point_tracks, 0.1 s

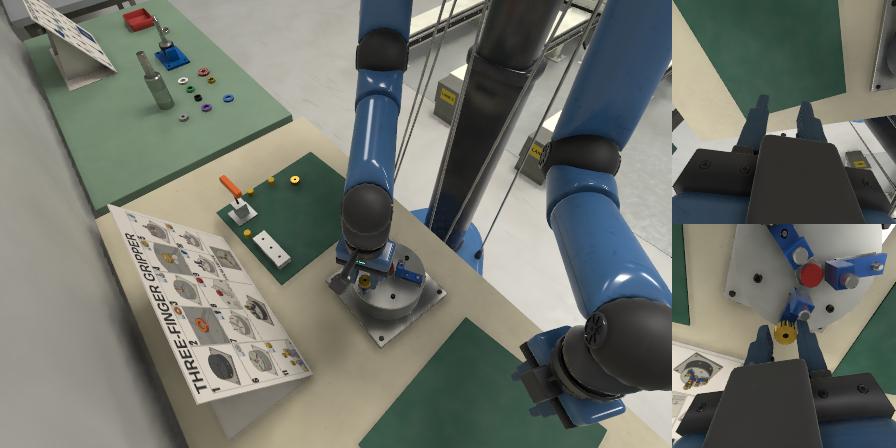R 57 107 696, 5 57 82, 94 25 -24, 30. L 271 229 484, 4 57 82, -26 -78 56, 35. Base. Camera 763, -5 -57 -82
0: (364.6, 245.2, 0.598)
1: (351.7, 273.3, 0.702)
2: (375.8, 280.6, 0.690)
10: (577.6, 369.7, 0.386)
11: (521.2, 369.8, 0.499)
12: (544.0, 411.6, 0.468)
base: (0.000, 0.000, 0.000)

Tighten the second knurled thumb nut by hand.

0: (364.6, 245.4, 0.598)
1: (355.2, 274.5, 0.700)
2: (372.1, 279.7, 0.692)
